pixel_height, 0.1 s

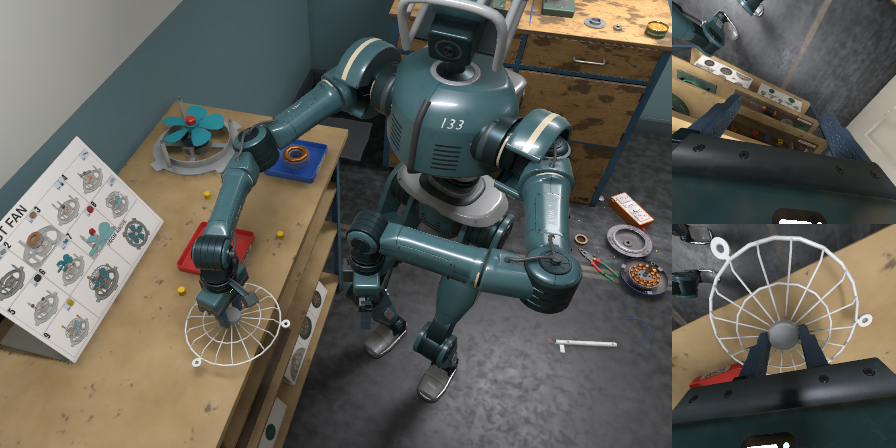R -242 984 616, 0 100 0, -44 0 -90, 39. L 43 920 608, 0 100 0, -4 1 -100, 110. Base. Camera 1065, -1 75 66, 100 2 0

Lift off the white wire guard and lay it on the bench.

R232323048500500500462 L364297146
